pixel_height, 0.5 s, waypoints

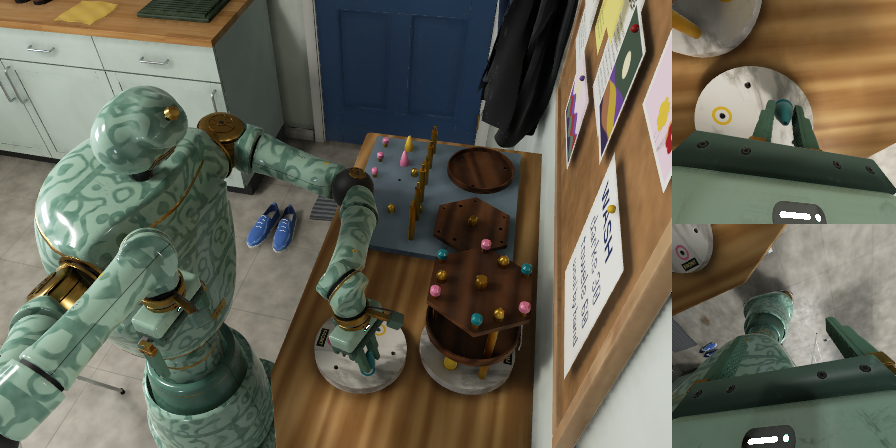R -291 771 502, 0 100 0, -41 0 -91, 110. L 17 955 565, 21 97 -14, -58 1 -82, 24. Base. Camera 1016, -4 71 70, 100 5 0

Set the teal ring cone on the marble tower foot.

R184339245 L367361056499500500490 B500500500
